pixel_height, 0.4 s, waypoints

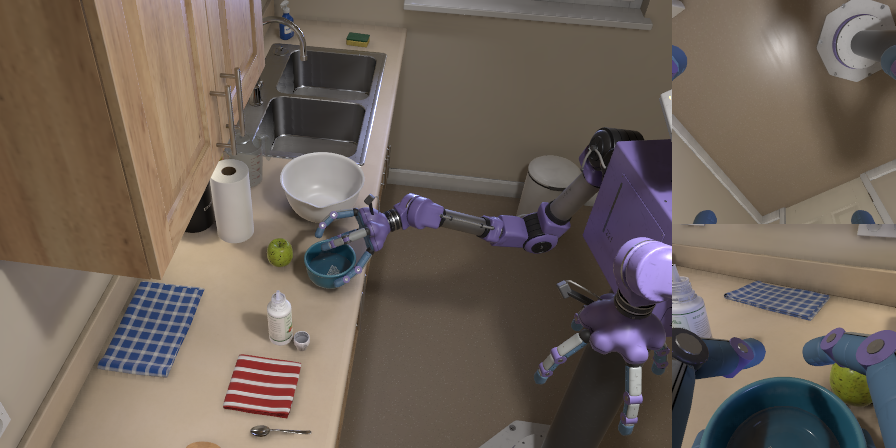R -8 1249 1283, -92 19 -33, -11 69 71, 119, tips 0 -35 179, 35 0 179, 3 104 181, -105 -3 180. L 493 992 702, 0 100 0, -10 0 100, 195, tips 0 110 179, 110 0 179, 0 -110 179, -110 0 179. Camera 1376, 1 67 74, 100 -2 0

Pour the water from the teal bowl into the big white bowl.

R325244130500500500485t500500500i500500500m496488503r513504504 L600371384
